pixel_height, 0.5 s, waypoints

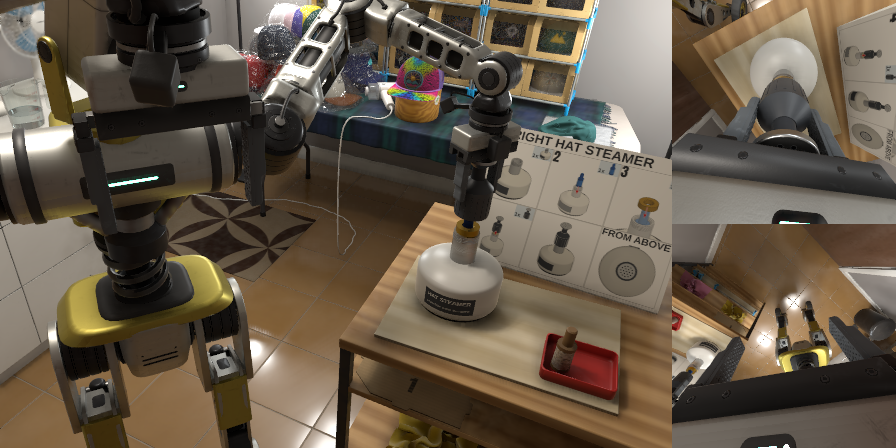R -120 241 409, 0 100 0, -91 0 -42, 110. L 263 478 879, 0 100 0, 88 0 48, 61. Base. Camera 735, 2 54 84, 100 -3 0

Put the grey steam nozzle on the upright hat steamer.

R182201494 L473192249500500500490 B500500500
